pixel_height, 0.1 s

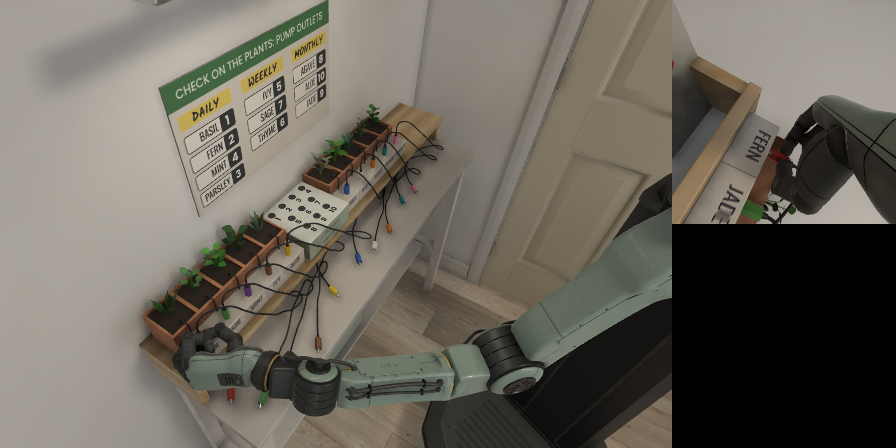R -255 722 416, -54 15 83, -84 -5 -53, 0, tips 22 42 129, 25 67 132, 8 54 75, -14 52 67. Base. Camera 884, 0 72 70, 100 0 0

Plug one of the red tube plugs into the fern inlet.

R197334156501500497501t504519489i503481487m500500500r500500500 B500500500
